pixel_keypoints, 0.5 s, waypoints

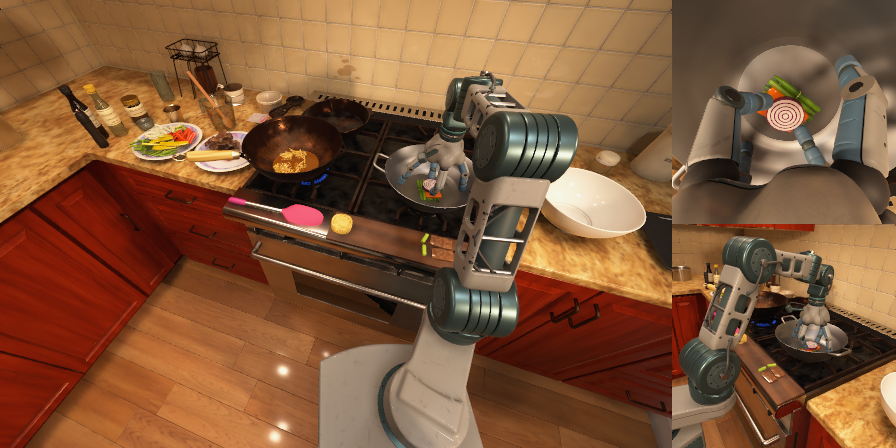R 291 -123 794, 0 63 78, 16 -77 62, 49, tips 0 -32 157, 92 0 158, 0 36 157, -86 0 160. Base. Camera 1529, 0 -63 -78

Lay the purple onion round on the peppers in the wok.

R608388501596454493594424508t500488499i499500500m500508500r501500498 B500500500
